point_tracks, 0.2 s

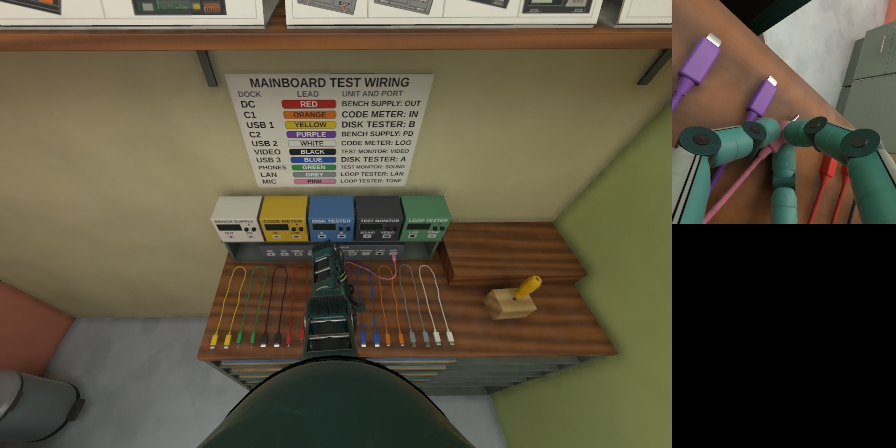R -26 322 799, -27 96 7, -93 -24 -28, 7, tips 0 -13 151, 8 4 150, -12 7 152. Base. Head 0 50. Camera 837, 0 -64 -77
0: (337.0, 292.3, 0.791)
1: (330.6, 330.5, 0.803)
2: (322.1, 329.4, 0.795)
3: (0.000, -0.013, 0.151)
4: (0.008, 0.004, 0.150)
5: (-0.012, 0.007, 0.152)
base: (0.000, 0.000, 0.000)
head: (0.001, 0.873)

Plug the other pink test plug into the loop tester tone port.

0: (336.9, 291.6, 0.793)
1: (329.3, 328.9, 0.808)
2: (323.1, 328.1, 0.802)
3: (0.000, -0.008, 0.150)
4: (0.005, 0.003, 0.148)
5: (-0.006, 0.003, 0.148)
head: (0.000, 0.871)
